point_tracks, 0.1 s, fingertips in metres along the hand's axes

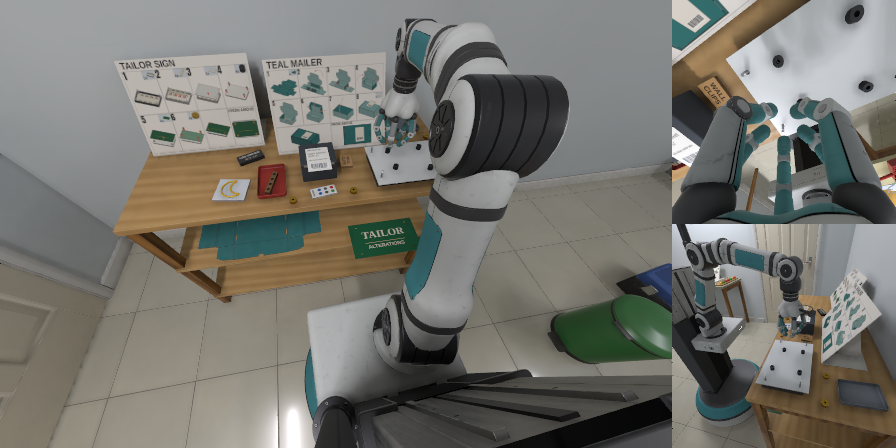R 177 -268 708, 0 57 82, 30 78 -55, 35, tips 0 -26 147, 24 -8 146, 15 20 147, -15 20 146, -25 -8 147. Base. Head -11 55. Camera 1363, 0 -57 -82
0: (400.2, 99.0, 0.609)
1: (387.4, 133.1, 0.723)
2: (395.0, 143.2, 0.692)
3 thumb: (0.000, -0.026, 0.147)
4 index: (0.024, -0.008, 0.146)
5 middle: (0.015, 0.020, 0.147)
6 ring: (-0.015, 0.020, 0.146)
7 little: (-0.025, -0.008, 0.147)
base: (0.000, 0.000, 0.000)
head: (-0.201, 0.964)

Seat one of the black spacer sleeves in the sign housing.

0: (400.3, 99.0, 0.609)
1: (387.5, 133.0, 0.723)
2: (395.2, 143.2, 0.692)
4 index: (0.024, -0.008, 0.147)
5 middle: (0.015, 0.021, 0.147)
6 ring: (-0.015, 0.021, 0.147)
base: (0.019, -0.048, 0.001)
